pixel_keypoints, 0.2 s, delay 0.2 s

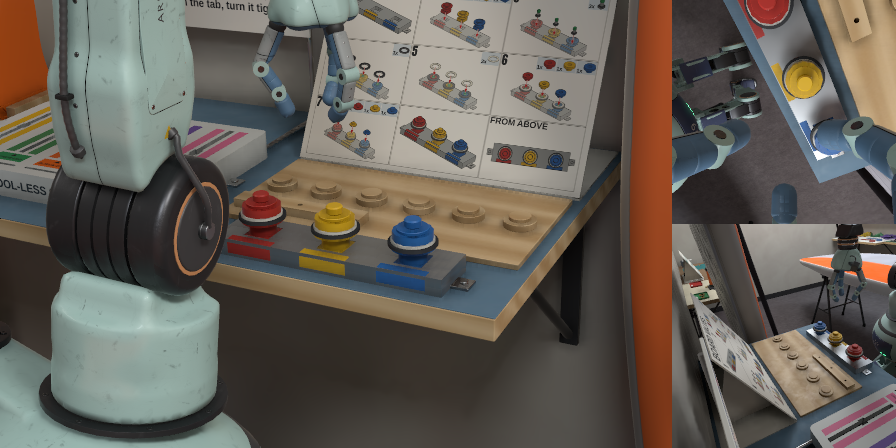R -20 -133 1224, 4 91 41, 99 -8 9, 49, tips 0 -33 146, 28 17 146, -28 17 146. Camera 1431, -4 -91 -41

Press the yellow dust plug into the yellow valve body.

done
